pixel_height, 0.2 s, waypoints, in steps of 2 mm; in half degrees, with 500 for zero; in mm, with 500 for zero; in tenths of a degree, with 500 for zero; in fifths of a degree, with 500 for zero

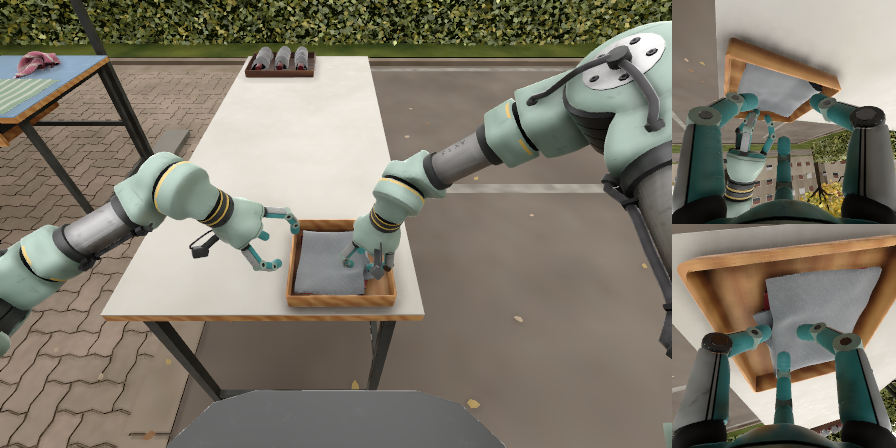R 56 544 432, -21 96 16, -79 -27 55, 34, tips 0 -25 147, 22 13 147, -22 12 146. L -117 472 418, 46 84 30, -77 21 60, 67, tips 0 42 147, 36 -20 147, -36 -21 147. Base. Head 0 45. Camera 1423, 0 71 70, 100 0 0

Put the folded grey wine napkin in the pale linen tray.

R360259438500500500508t500495500i504502500m496503500 L276241475500500500501t500500500i500500500m500500500 B500500500 E500500
